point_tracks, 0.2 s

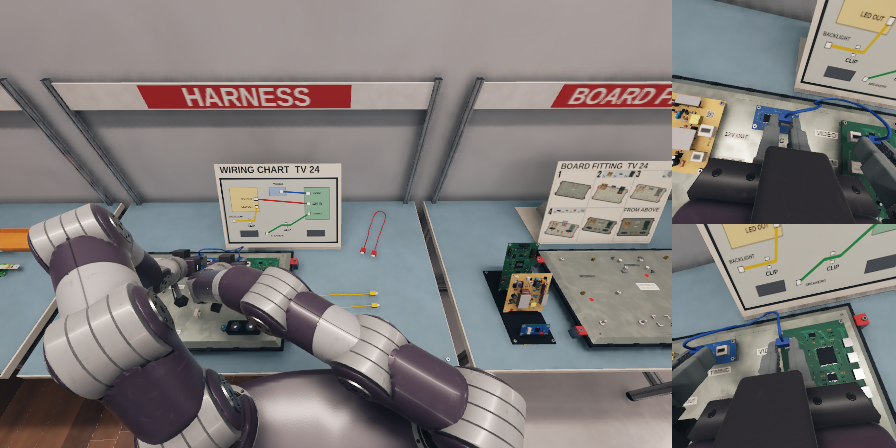R -296 120 846, 0 -9 100, 100 1 0, 17. L -422 112 853, 0 -4 100, 100 0 0, 17. Base. Camera 828, 0 -65 -76
0: (222.6, 272.7, 0.727)
1: (232.3, 262.1, 0.846)
2: (244.4, 262.2, 0.846)
10: (175.9, 267.3, 0.733)
11: (204.1, 259.3, 0.853)
12: (192.2, 259.4, 0.853)
base: (0.000, 0.000, 0.000)

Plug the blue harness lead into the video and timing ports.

0: (223.0, 272.5, 0.726)
1: (235.5, 262.0, 0.846)
2: (242.0, 262.0, 0.846)
10: (176.3, 267.2, 0.732)
11: (201.8, 259.2, 0.852)
12: (195.3, 259.2, 0.852)
